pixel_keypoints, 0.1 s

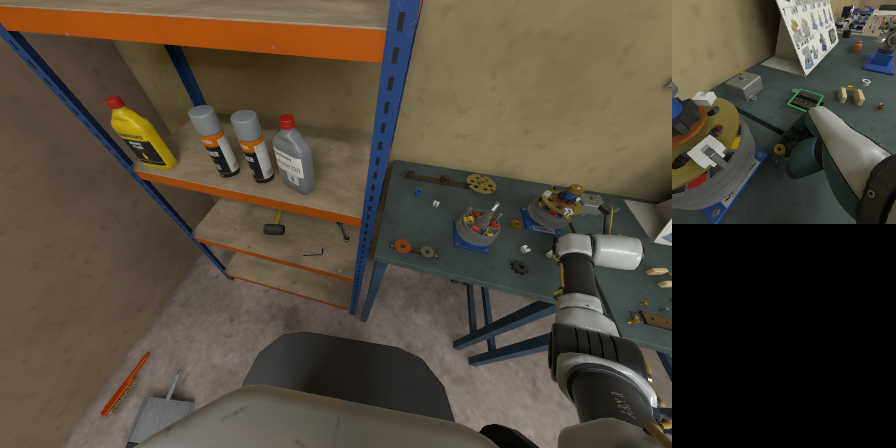R 734 51 698, 2 1 100, 100 1 -2, 6, tips 15 30 124, 16 60 126, 6 43 74, -10 40 66, -21 39 59. Base. Head 9 51. Camera 604, -1 -61 -79

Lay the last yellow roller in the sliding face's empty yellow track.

R781527500730523500735523500t501512496i502490497m500500497r500500497l501500497 B500500500
